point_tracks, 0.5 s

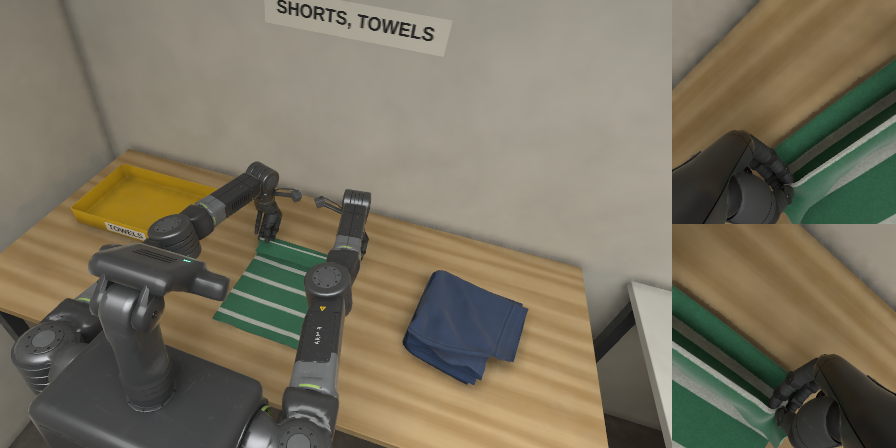R 18 111 1258, -24 95 22, 24 -16 96, 0, tips 15 49 121, 26 57 125, 4 59 126, -13 52 122, -27 53 109. L -208 48 1304, -24 95 20, -24 14 -96, 0, tips 15 -47 121, 20 -60 126, 4 -57 125, -12 -51 122, -28 -54 109. Base. Camera 1010, 8 -72 -69
0: (351.1, 221.9, 1.232)
1: (340.2, 261.7, 1.248)
2: (341.8, 260.0, 1.267)
3: (0.015, 0.049, 0.121)
4: (0.026, 0.057, 0.125)
5: (0.004, 0.059, 0.126)
6: (-0.013, 0.052, 0.122)
7: (-0.027, 0.053, 0.109)
10: (274.8, 200.8, 1.280)
11: (265.2, 239.4, 1.295)
12: (267.8, 238.2, 1.314)
13: (0.015, -0.047, 0.121)
14: (0.020, -0.060, 0.126)
15: (0.004, -0.057, 0.125)
16: (-0.012, -0.051, 0.122)
17: (-0.028, -0.054, 0.109)
base: (0.000, 0.000, 0.000)

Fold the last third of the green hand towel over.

0: (351.8, 222.4, 1.232)
1: (340.9, 262.1, 1.249)
2: (342.5, 260.4, 1.268)
3: (0.021, 0.076, 0.104)
4: (0.020, 0.037, 0.116)
5: (0.004, 0.047, 0.120)
10: (274.6, 201.8, 1.281)
11: (264.6, 240.4, 1.295)
12: (267.2, 239.2, 1.314)
13: (0.020, -0.077, 0.103)
14: (0.020, -0.037, 0.116)
15: (0.005, -0.045, 0.120)
